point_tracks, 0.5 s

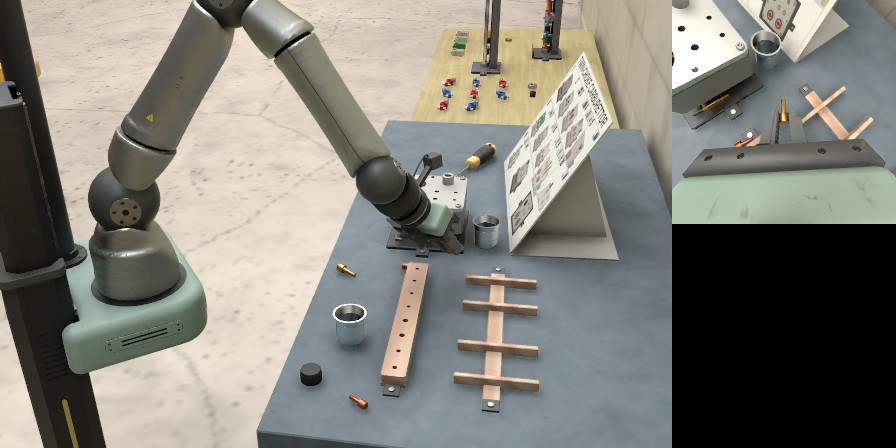R 198 38 1378, 58 48 66, 68 15 -71, 13. Base. Camera 746, -4 -88 -47
0: (413.6, 211.0, 1.299)
1: (441.7, 243.5, 1.389)
2: (456.6, 246.8, 1.366)
base: (0.000, 0.000, 0.000)

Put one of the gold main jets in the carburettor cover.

0: (413.8, 174.2, 1.291)
1: (444.1, 220.9, 1.364)
2: (454.2, 219.2, 1.351)
